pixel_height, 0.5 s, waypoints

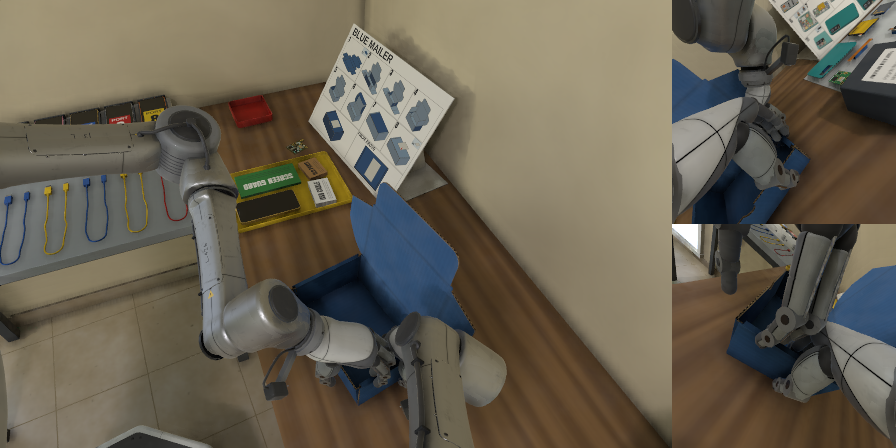R 106 776 351, 0 100 0, -48 0 88, 7, tips 16 36 134, 25 58 135, 7 60 135, -11 62 130. L 25 707 309, 6 100 1, -99 6 -12, 57, tips 12 -13 134, 25 -88 135, 7 -85 133, -12 -89 131. Base. Camera 795, 0 74 68, 100 1 0

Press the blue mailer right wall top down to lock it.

R398371023500500500519t498490500i500514500m500511500r500512501 L351375099499501507506t499500500i500500500m501487505r500500500 B500500500
